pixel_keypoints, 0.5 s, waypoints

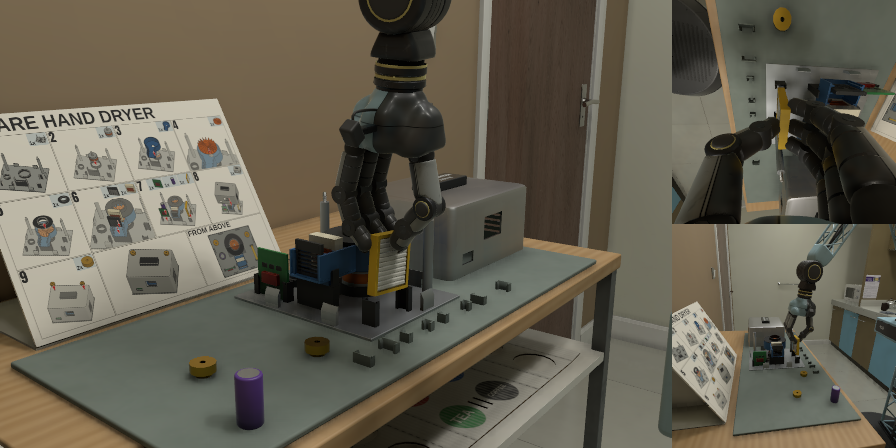R 66 8 871, -4 94 34, -76 -25 59, 5, tips 0 -16 175, 30 13 178, 0 13 177, -30 13 178. Camera 339, -1 -97 -24

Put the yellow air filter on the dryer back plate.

R559375503559520506546513502t500536478i500479490m500481491r500478490
